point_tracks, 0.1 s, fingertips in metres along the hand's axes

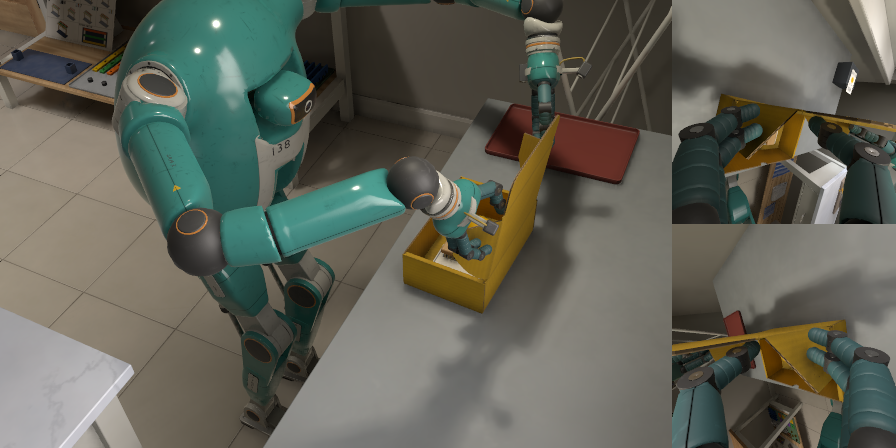R 246 5 1176, 60 26 75, -46 88 7, 50, tips 0 -34 145, 12 33 147, -12 32 147. L 375 -156 1316, 2 100 1, -24 2 -97, 50, tips 0 35 145, 12 -33 147, -12 -31 146. Base. Camera 1835, -8 -73 -68
0: (452.3, 205.3, 1.085)
1: (498.7, 206.9, 1.173)
2: (478.1, 245.2, 1.178)
3 thumb: (0.000, -0.034, 0.145)
4 index: (0.012, 0.033, 0.147)
5 middle: (-0.012, 0.032, 0.147)
10: (542.2, 69.1, 1.315)
11: (544.2, 133.9, 1.282)
12: (542.9, 137.8, 1.350)
13 thumb: (0.000, 0.035, 0.145)
14 index: (0.012, -0.033, 0.147)
15 middle: (-0.012, -0.031, 0.146)
base: (0.000, 0.000, 0.000)

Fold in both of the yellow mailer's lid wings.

0: (453.4, 207.6, 1.072)
1: (500.6, 208.6, 1.160)
2: (480.4, 247.3, 1.164)
3 thumb: (0.000, -0.034, 0.146)
5 middle: (-0.012, 0.031, 0.146)
10: (542.5, 69.0, 1.315)
11: (544.6, 133.9, 1.283)
12: (543.3, 137.7, 1.350)
13 thumb: (0.000, 0.034, 0.145)
15 middle: (-0.012, -0.029, 0.146)
